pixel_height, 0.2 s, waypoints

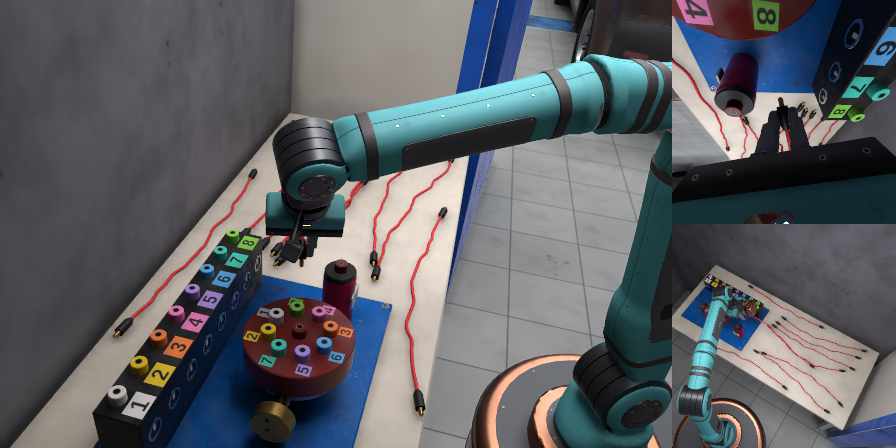R -12 561 751, -2 92 40, -100 0 -6, 14. Base. Camera 704, 4 56 83, 100 -7 0

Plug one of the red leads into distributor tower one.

R295255158523490502487 B500500500
